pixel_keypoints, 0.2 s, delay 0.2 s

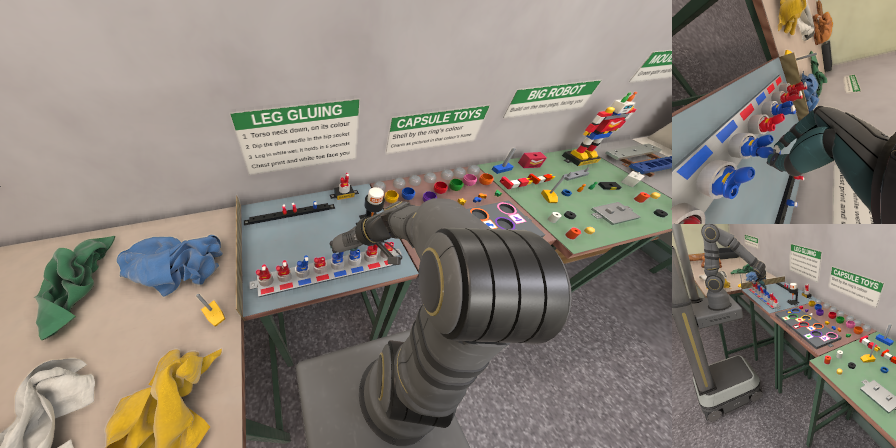R 13 68 679, -9 25 96, -98 16 -13, 2, tips 13 28 104, 14 47 106, 5 37 57. Base. Head -15 48. Camera 1442, 0 -67 -74

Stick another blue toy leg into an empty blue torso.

R510524506507537504502538506t501506498i501494498m500500500 B500500500
